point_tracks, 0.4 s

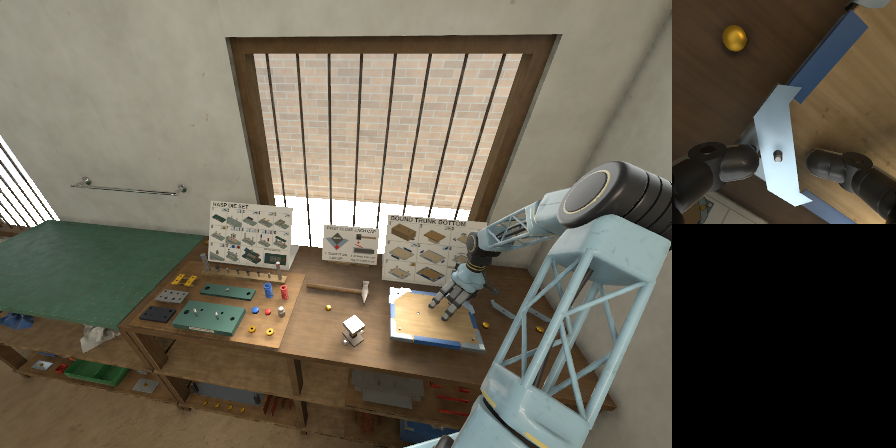R 482 299 994, -1 84 54, -89 24 -39, 36, tips 0 -32 158, 30 121 160, 0 28 160, -30 125 157. Base. Head -12 33. Camera 871, 0 -83 -55
0: (469.0, 277.9, 0.929)
1: (465.1, 297.9, 1.005)
2: (454.8, 303.1, 0.983)
3: (0.000, -0.032, 0.158)
4: (0.030, 0.121, 0.160)
5: (0.000, 0.028, 0.160)
6: (-0.030, 0.125, 0.157)
base: (0.000, 0.000, 0.000)
head: (-0.212, 0.584)

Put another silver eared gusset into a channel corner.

0: (470.7, 273.9, 0.917)
1: (466.7, 294.3, 0.993)
2: (456.5, 299.5, 0.972)
3: (0.000, -0.030, 0.158)
4: (0.030, 0.126, 0.156)
base: (0.000, 0.000, -0.001)
